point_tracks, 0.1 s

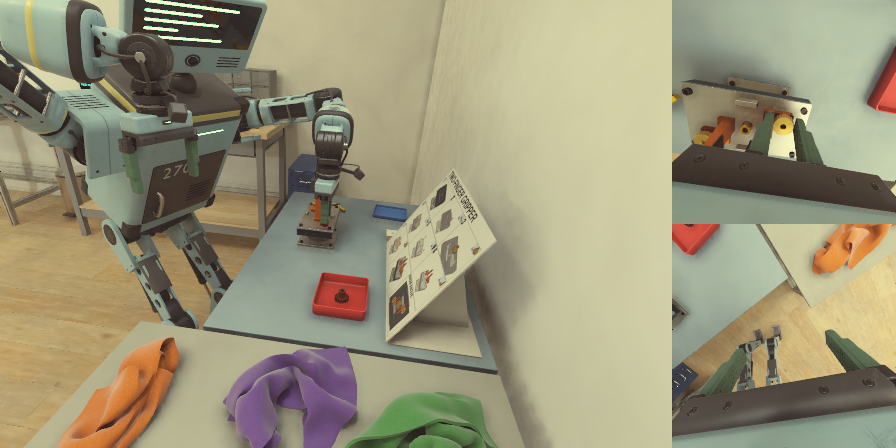R -321 -88 662, -6 89 44, -50 36 -79, 110. L -29 -21 998, -6 89 45, -18 43 -89, 28. Base. Camera 531, 7 -89 -45
0: (155.9, 111.4, 0.609)
1: (194.2, 168.7, 0.714)
2: (133.7, 186.0, 0.611)
10: (327.0, 176.0, 0.945)
11: (323.0, 219.4, 0.977)
12: (326.4, 212.5, 1.019)
base: (0.000, 0.000, 0.000)

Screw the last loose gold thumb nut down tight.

0: (156.0, 111.3, 0.609)
1: (194.2, 168.6, 0.714)
2: (133.8, 185.9, 0.611)
10: (327.0, 176.0, 0.945)
11: (321.6, 218.2, 0.983)
12: (327.8, 213.6, 1.013)
